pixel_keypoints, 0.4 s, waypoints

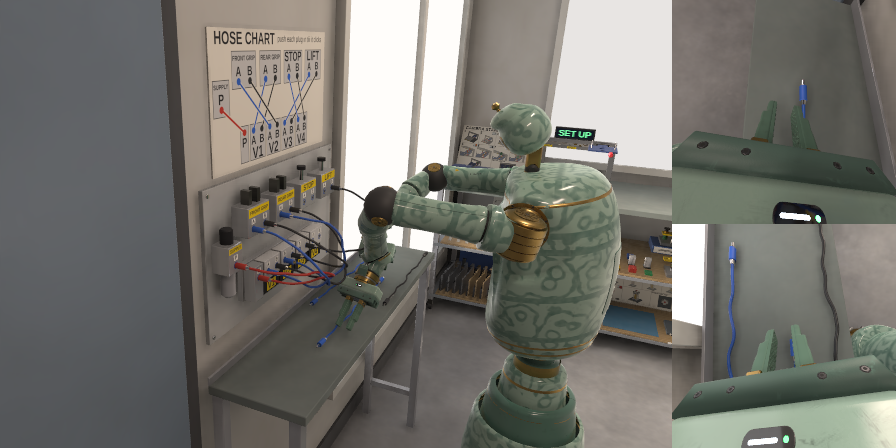R 148 139 1830, 17 55 82, 95 14 -29, 21. L 24 266 1464, -44 84 -33, -83 -24 50, 21. Base. Camera 773, 3 -95 -32

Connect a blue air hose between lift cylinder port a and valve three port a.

R534542485535568486547571483 L505588490482646493496653495 B500500500
